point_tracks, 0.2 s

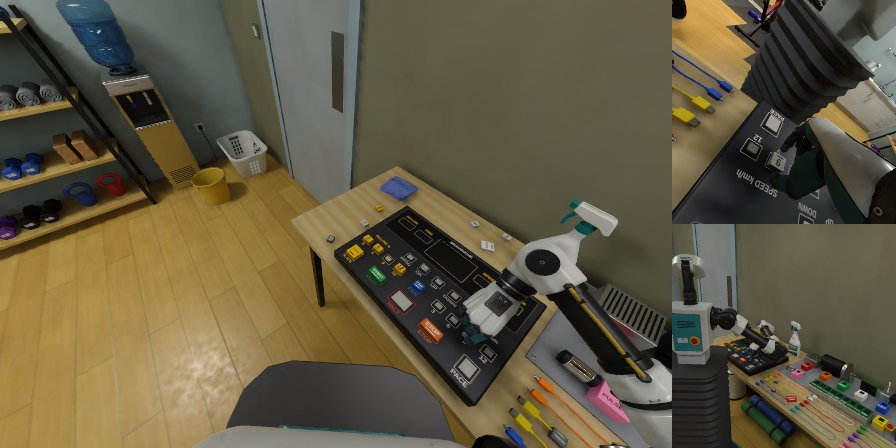R 327 257 542, -1 68 74, -80 44 -41, 20, tips 15 23 124, 15 72 125, 7 44 65, -10 42 57, -22 41 51. Base. Camera 649, 0 -67 -75
0: (500.3, 311.8, 0.453)
1: (477.5, 326.3, 0.550)
2: (468.1, 336.9, 0.533)
3: (0.015, 0.023, 0.124)
4: (0.015, 0.072, 0.125)
5: (0.007, 0.044, 0.065)
6: (-0.010, 0.042, 0.057)
7: (-0.022, 0.041, 0.051)
base: (0.000, 0.000, 0.000)

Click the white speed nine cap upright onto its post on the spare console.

0: (501.5, 311.5, 0.441)
1: (478.8, 325.2, 0.540)
2: (466.3, 339.5, 0.518)
3: (0.015, 0.013, 0.124)
4: (0.016, 0.079, 0.125)
5: (0.007, 0.044, 0.071)
6: (-0.010, 0.041, 0.061)
7: (-0.021, 0.040, 0.055)
